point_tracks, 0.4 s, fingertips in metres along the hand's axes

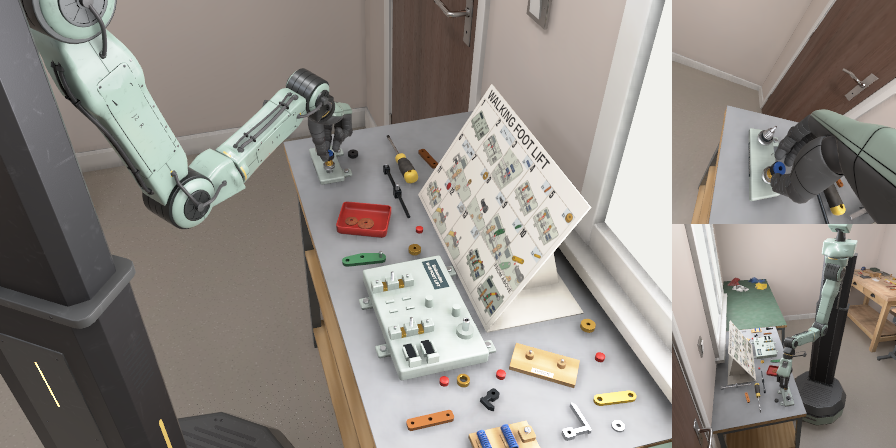R -18 -175 1579, 6 75 66, 35 -64 69, 22, tips 20 36 148, 31 76 150, 8 77 149, -13 48 79. Base. Camera 965, -5 -76 -65
0: (323.6, 104.0, 1.500)
1: (323.9, 153.4, 1.565)
2: (330.3, 143.4, 1.594)
3 thumb: (0.020, 0.036, 0.148)
4 index: (0.031, 0.076, 0.150)
5 middle: (0.008, 0.077, 0.149)
6 ring: (-0.013, 0.048, 0.079)
base: (0.000, 0.000, 0.000)

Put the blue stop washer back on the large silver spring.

0: (323.5, 105.1, 1.501)
1: (324.4, 153.6, 1.568)
2: (329.8, 145.0, 1.593)
3 thumb: (0.019, 0.040, 0.149)
4 index: (0.031, 0.071, 0.150)
5 middle: (0.008, 0.072, 0.150)
6 ring: (-0.013, 0.048, 0.080)
